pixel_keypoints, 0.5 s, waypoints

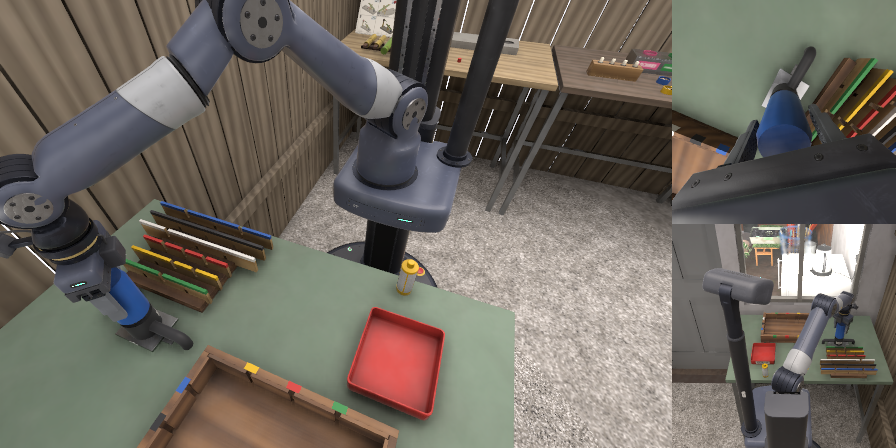R -365 118 536, -1 70 72, -41 -66 63, 68. Base. Camera 590, 0 -69 -72

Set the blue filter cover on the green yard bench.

R243537507271640502296573511 B500500500
